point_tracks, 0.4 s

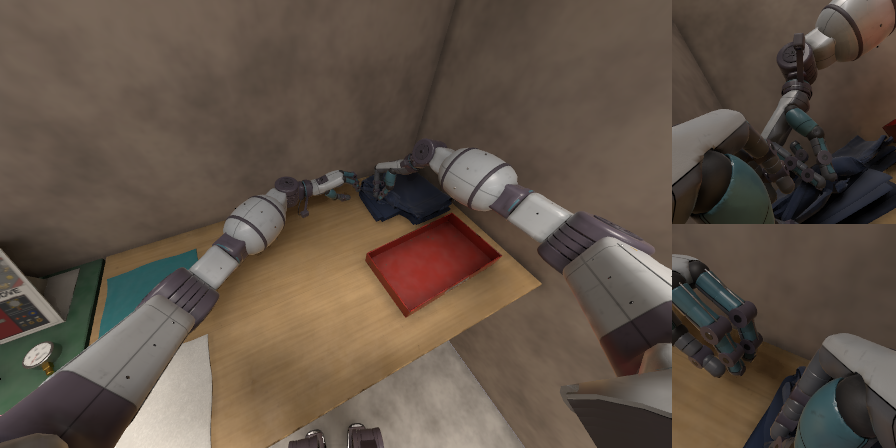R 165 -123 917, -25 78 58, -52 -61 59, 0, tips 20 39 152, 26 57 153, 9 56 79. L 59 -124 897, 66 22 72, -63 68 38, 30, tips 21 -33 154, 30 -83 155, 6 -83 154. Base. Camera 696, 0 -64 -77
0: (387.9, 164.5, 0.848)
1: (377.9, 193.5, 0.911)
2: (374.8, 190.9, 0.923)
3: (0.020, 0.039, 0.152)
4: (0.026, 0.057, 0.153)
5: (0.009, 0.056, 0.079)
10: (329.2, 180.4, 0.811)
11: (346.0, 195.8, 0.907)
12: (354.3, 186.6, 0.888)
13: (0.021, -0.033, 0.154)
14: (0.030, -0.083, 0.155)
15: (0.006, -0.083, 0.154)
base: (0.000, 0.000, 0.000)

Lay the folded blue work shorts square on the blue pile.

0: (387.2, 165.3, 0.844)
1: (377.5, 194.0, 0.911)
2: (374.5, 191.3, 0.923)
3: (0.025, 0.069, 0.142)
4: (0.031, 0.032, 0.139)
5: (0.009, 0.055, 0.079)
13: (0.021, -0.034, 0.153)
14: (0.031, -0.083, 0.155)
15: (0.005, -0.083, 0.154)
